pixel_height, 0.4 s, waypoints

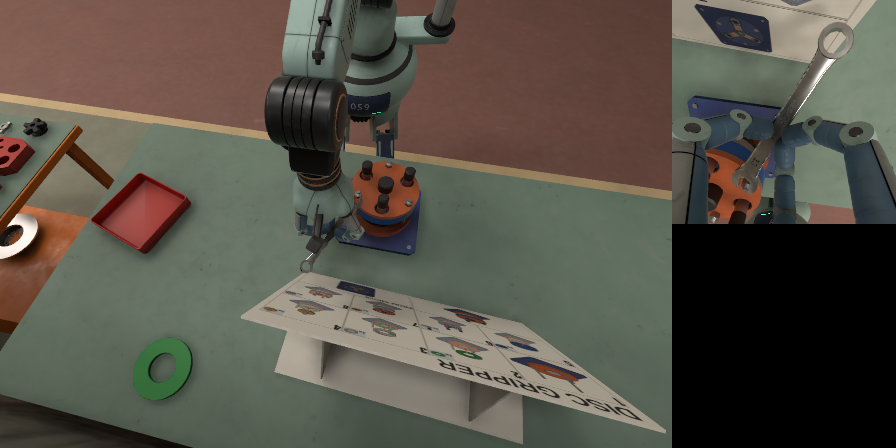R -20 493 257, 6 100 -4, -82 7 57, 6, tips 0 -19 134, 6 4 133, -6 4 132. Base. Camera 614, -2 88 48, 100 2 0

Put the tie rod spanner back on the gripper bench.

R309212168498473499494t500509494i490494492m509494493
